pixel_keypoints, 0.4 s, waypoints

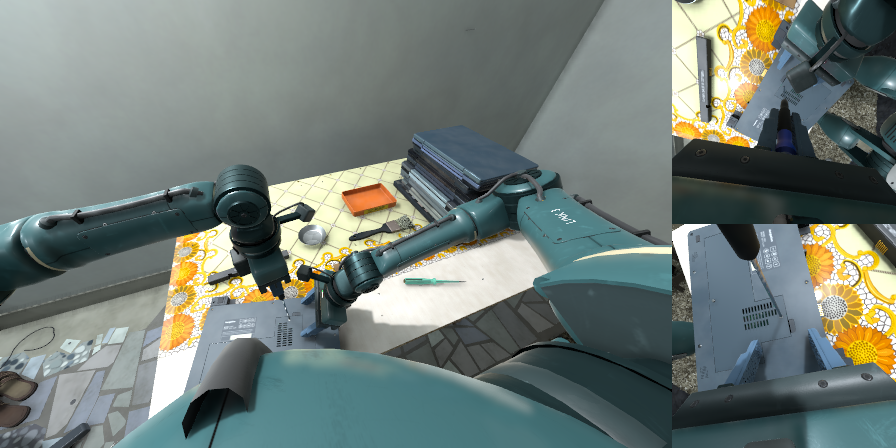R -69 218 538, -57 61 54, -10 -71 70, 66. L -114 113 428, 0 71 71, 46 63 -63, 17. Base. Head -20 45. Camera 573, 0 -71 -71

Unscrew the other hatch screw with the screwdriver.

R499603503470665504470611503 L424524508436592518442580493 B500500500
